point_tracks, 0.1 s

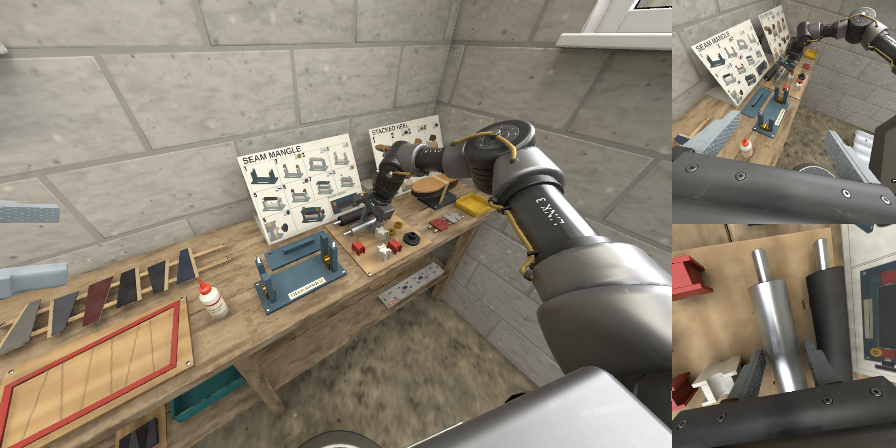R 119 -3 817, -21 64 74, -51 -72 47, 50. L -297 17 229, 60 -1 80, 71 48 -52, 110. Base. Head -17 40. Camera 1378, 0 -76 -65
0: (379.1, 198.6, 0.727)
1: (373.2, 229.3, 0.800)
2: (362.0, 215.4, 0.833)
10: (-289.7, 253.9, 0.132)
11: (45.7, 278.5, 0.195)
12: (41.8, 210.6, 0.262)
base: (0.000, 0.000, 0.000)
head: (-0.297, 0.702)

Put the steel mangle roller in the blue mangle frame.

0: (379.1, 198.7, 0.728)
1: (369.9, 225.2, 0.810)
2: (365.1, 219.3, 0.824)
10: (-289.5, 253.8, 0.132)
11: (45.7, 278.5, 0.195)
12: (41.8, 210.6, 0.262)
head: (-0.299, 0.705)
